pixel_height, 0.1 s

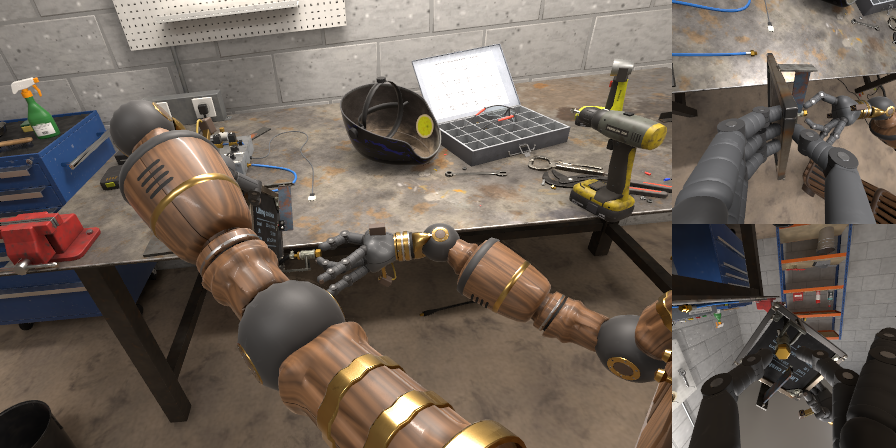R -78 530 653, -99 9 8, -8 0 -100, 26, tips 0 -23 145, 23 101 131, 0 22 146, -23 102 129. L -201 367 620, 30 81 51, 95 -20 -23, 8, tips 0 15 145, 23 -7 146, 0 -10 147, -23 -9 147. Camera 596, -6 57 82, 99 10 0

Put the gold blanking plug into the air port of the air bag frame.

R325252067500500500501t500500499i500503497m500500500r500500500 L244198233501500500492t500476489i500516491m500512496r500509497
